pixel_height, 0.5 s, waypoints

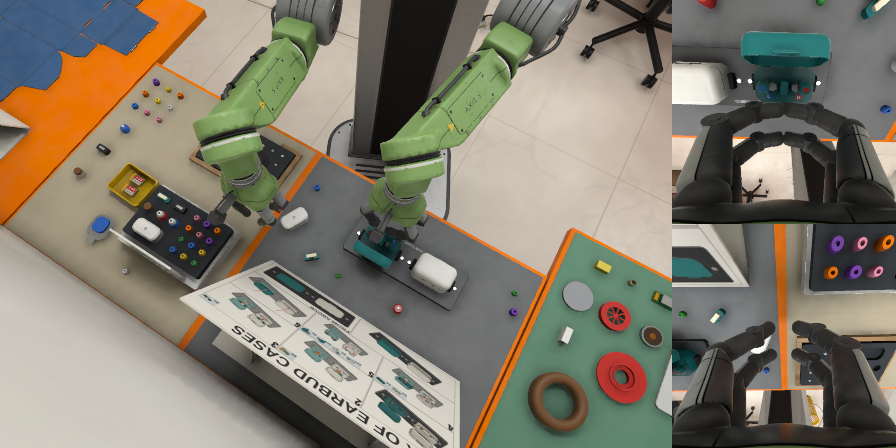R -143 763 316, 0 100 0, -85 0 52, 17, tips 19 -17 146, 18 17 146, -18 16 146, -18 -17 147. L 104 783 294, 0 100 0, -85 0 52, 0, tips 19 6 131, 18 -7 131, -18 -7 131, -18 7 131. Base. Camera 853, 0 94 35, 100 0 0

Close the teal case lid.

R258208090500501500501t500500500i500500500m500500500r500500500 L388225080501500500500t500497497i500504497m500504497r500495496 B500500500
